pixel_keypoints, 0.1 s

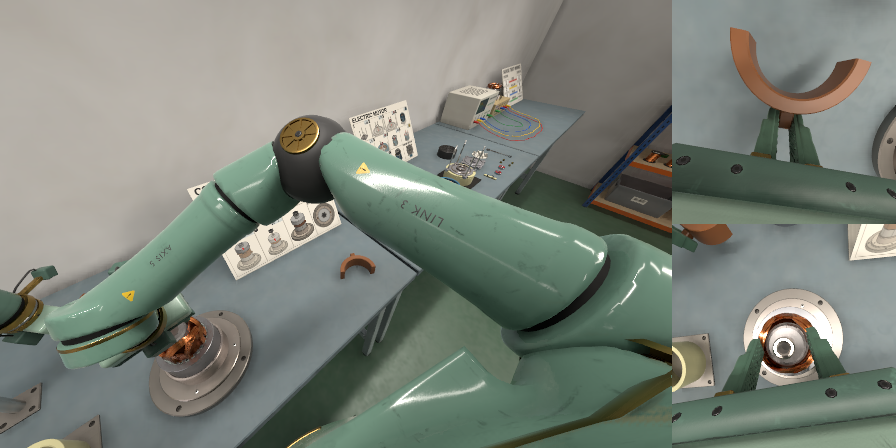R -320 198 425, -32 44 84, 69 -50 52, 50. L -596 245 530, 3 57 82, 99 8 -9, 13. Base. Camera 617, 0 -72 -69

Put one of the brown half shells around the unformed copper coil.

R300642456304673461350627471 L190635499252653501245651499
